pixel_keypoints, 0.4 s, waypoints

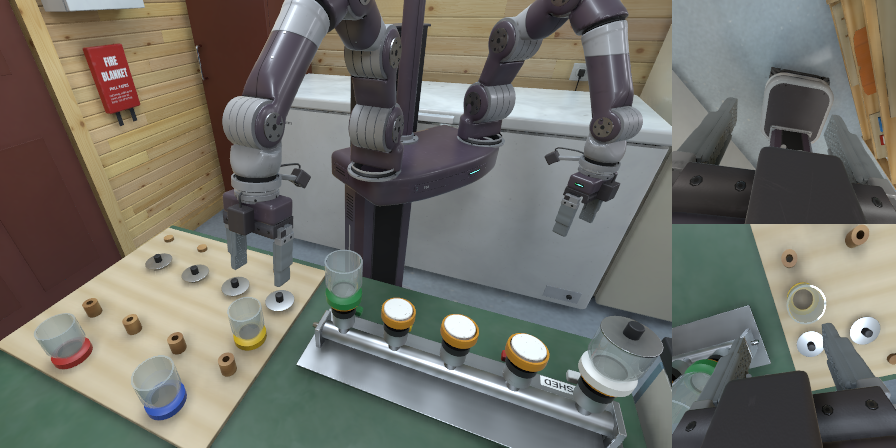R -121 69 563, -6 91 41, -87 -25 43, 77. L 541 -4 802, 2 84 55, -86 29 -42, 94. Base. Camera 537, -2 -84 -54

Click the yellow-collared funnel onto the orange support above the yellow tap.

R407519582430629573391595579 L756424500721507500749486500 B500500500
